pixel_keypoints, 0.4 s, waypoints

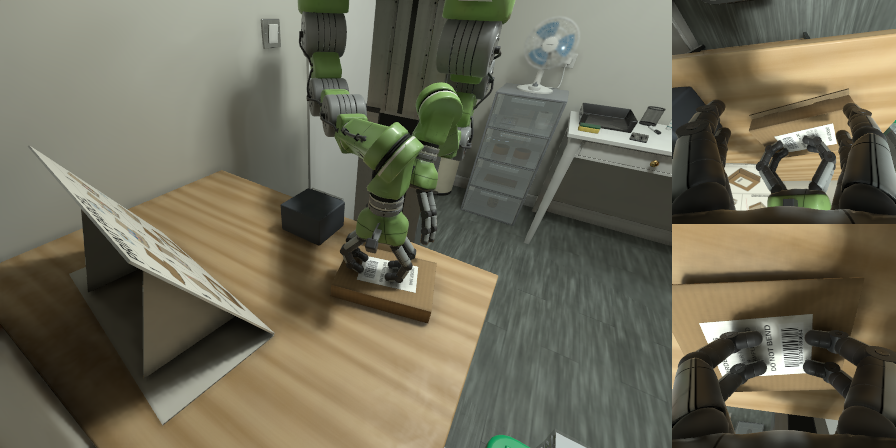R 81 95 638, -4 82 57, -94 -22 25, 41, tips 18 -29 132, 18 29 131, -18 29 130, -18 -28 131. L 139 -1 702, -26 91 31, 76 39 -52, 126, tips 18 74 147, 18 -74 146, -18 -74 147, -18 74 147. Base. Camera 468, 3 -82 -56

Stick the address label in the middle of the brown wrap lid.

R551498497560577496528564499t500500499i500501500m500501500r500499500 L579421500590518500534479500t500499500i500501501m500501500r500499500 B500500500
